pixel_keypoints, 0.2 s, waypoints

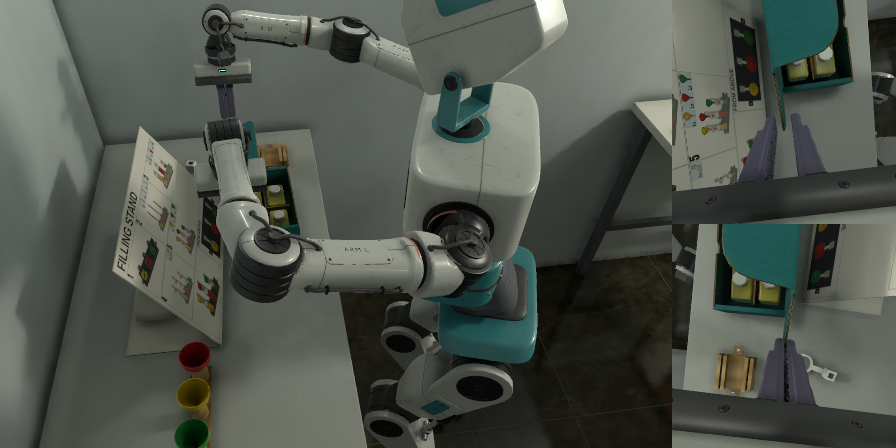R -260 -235 1443, 2 85 52, -99 8 -9, 2. L -204 -14 1217, -6 51 86, 98 -11 14, 20. Base. Camera 1041, 0 -70 -71

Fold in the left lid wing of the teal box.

R388288502397359502392359502 L397445507412492507393495507 B500500500
